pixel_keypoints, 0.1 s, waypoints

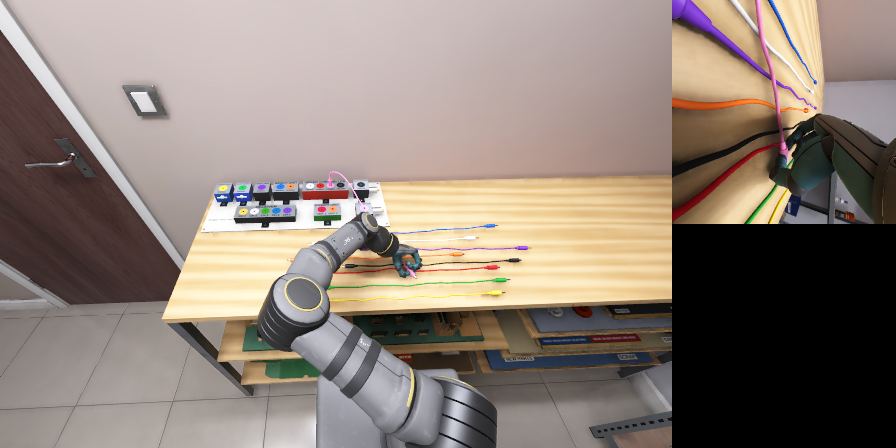R 209 142 747, 32 92 22, 86 -38 35, 0, tips 15 32 89, 15 52 90, 6 37 60. Base. Camera 644, 0 -68 -73

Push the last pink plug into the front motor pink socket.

R563516503570579499578572503t501507497i501492496m500500495 B500500500
